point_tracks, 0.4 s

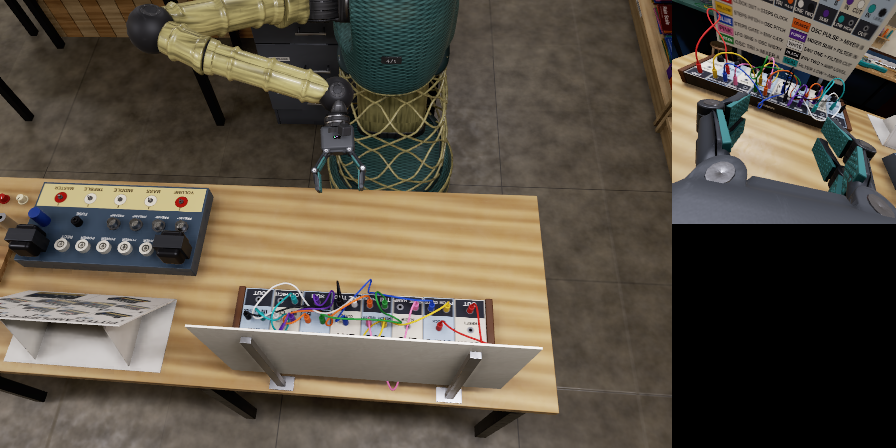R 9 -90 1306, 4 100 -7, -100 4 7, 91. Base. Camera 2160, -7 -46 -88
0: (336.8, 137.7, 1.314)
1: (361.3, 185.0, 1.302)
2: (316.3, 187.2, 1.310)
base: (0.000, 0.000, 0.000)

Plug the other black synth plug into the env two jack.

done
